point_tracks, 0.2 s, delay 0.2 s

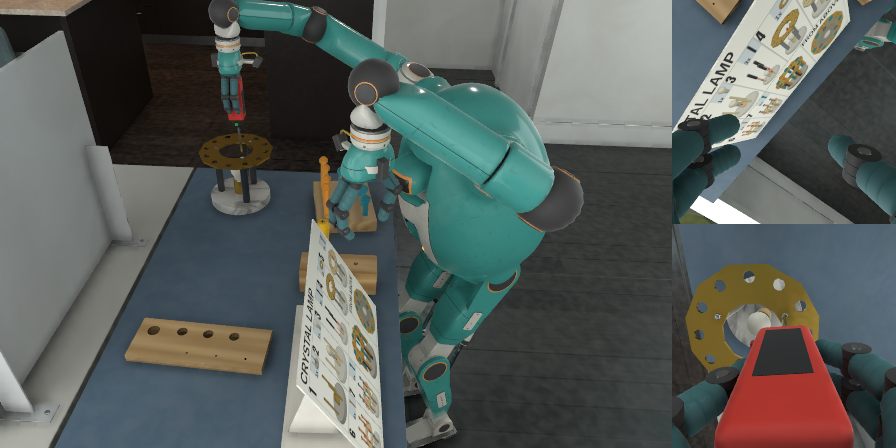R -267 -320 1400, 0 79 61, -5 61 -79, 36, tips 0 -26 145, 12 27 147, -12 27 146. L 47 -6 874, -2 80 60, 83 -32 45, 60, tips 0 39 145, 12 -38 146, -12 -38 146. Base. Camera 933, 2 -80 -60
0: (229.0, 58.1, 1.326)
1: (236.7, 98.0, 1.422)
2: (232.5, 107.1, 1.378)
3: (0.000, -0.026, 0.145)
4: (0.012, 0.027, 0.147)
5: (-0.012, 0.027, 0.146)
10: (367.9, 156.2, 0.803)
11: (382.7, 212.2, 0.893)
12: (343.7, 227.4, 0.856)
13: (0.000, 0.039, 0.145)
14: (0.012, -0.038, 0.146)
15: (-0.012, -0.038, 0.146)
base: (0.000, 0.000, 0.000)

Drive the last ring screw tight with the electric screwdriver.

0: (229.4, 64.5, 1.336)
1: (236.4, 104.9, 1.426)
2: (233.4, 111.6, 1.393)
3: (0.000, 0.001, 0.134)
4: (0.012, 0.005, 0.139)
5: (-0.012, 0.005, 0.139)
10: (367.7, 156.3, 0.803)
11: (382.7, 212.3, 0.893)
12: (343.5, 227.5, 0.856)
